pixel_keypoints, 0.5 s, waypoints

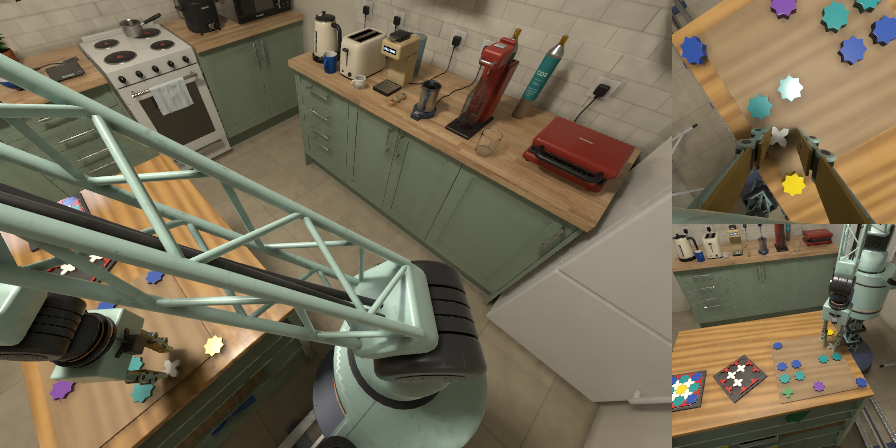R -454 351 680, -1 58 82, -7 -81 58, 48. Base. Camera 821, 0 -58 -81

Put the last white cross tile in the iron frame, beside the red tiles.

R299698503324733501332689502 B500500500
